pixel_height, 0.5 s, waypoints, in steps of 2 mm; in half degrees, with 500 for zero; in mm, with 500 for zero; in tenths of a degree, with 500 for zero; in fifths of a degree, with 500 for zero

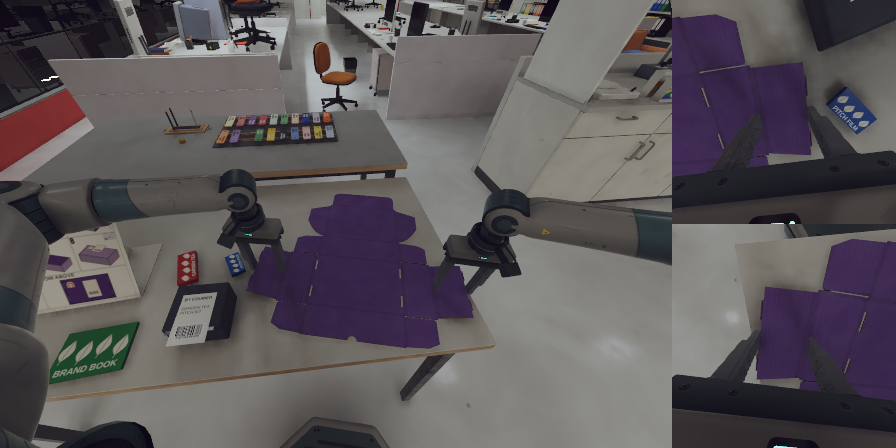R 306 568 345, -4 100 1, -99 -4 13, 73. L -191 567 410, 4 100 0, -99 4 13, 72. Base. Head 7 44. Camera 1382, 0 70 71, 100 0 0

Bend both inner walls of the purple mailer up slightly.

R444275427500500502498 L276257427500500498498 B500500500
